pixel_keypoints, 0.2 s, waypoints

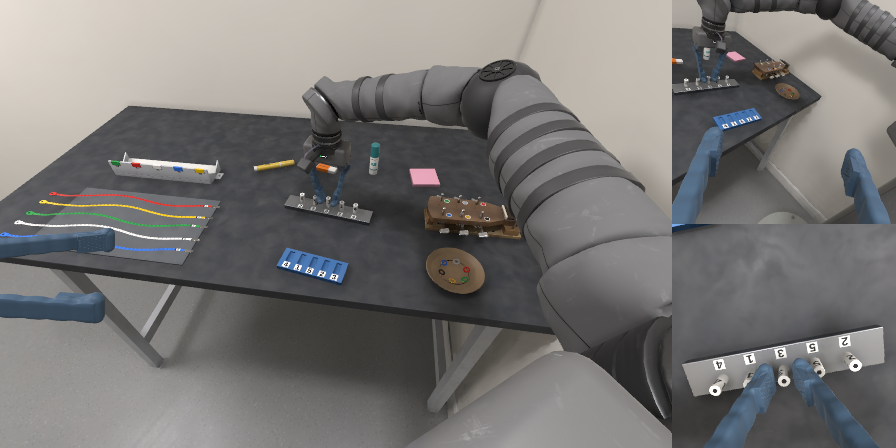R -19 -66 822, 0 71 71, -95 -22 23, 19. L -282 54 382, 85 4 52, 45 46 -76, 124. Camera 579, 0 -71 -71

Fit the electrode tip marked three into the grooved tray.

R491401500493467489490453511 L127573500
